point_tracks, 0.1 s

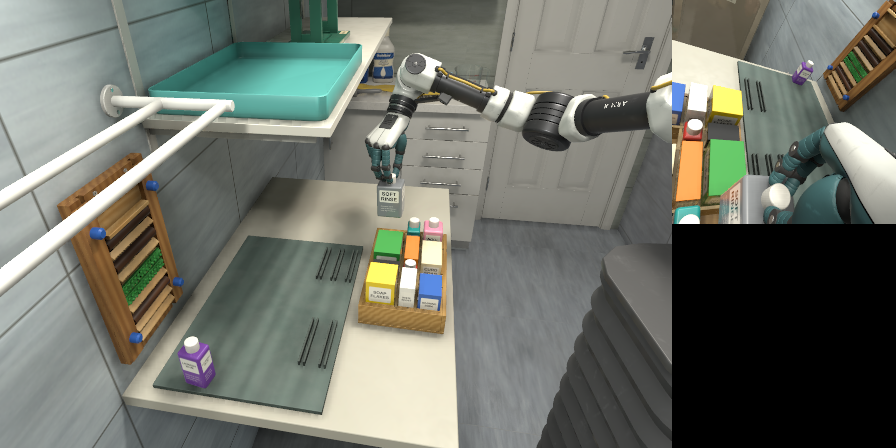R 127 -113 1051, 7 89 45, -69 37 -62, 15, tips 15 30 124, 24 60 125, 5 60 125, -10 42 56, -22 42 51. Base. Camera 696, -2 -84 -54
0: (388.7, 123.2, 0.997)
1: (394.2, 171.9, 1.062)
2: (384.9, 176.6, 1.040)
3: (0.015, 0.030, 0.124)
4: (0.024, 0.060, 0.125)
5: (0.005, 0.060, 0.125)
6: (-0.010, 0.042, 0.056)
7: (-0.022, 0.042, 0.051)
base: (0.000, 0.000, 0.000)

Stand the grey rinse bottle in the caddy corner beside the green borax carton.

0: (391.1, 127.0, 1.007)
1: (394.8, 176.1, 1.067)
2: (389.6, 178.8, 1.054)
3: (0.017, 0.046, 0.119)
4: (0.022, 0.052, 0.122)
5: (0.005, 0.052, 0.122)
7: (-0.021, 0.042, 0.051)
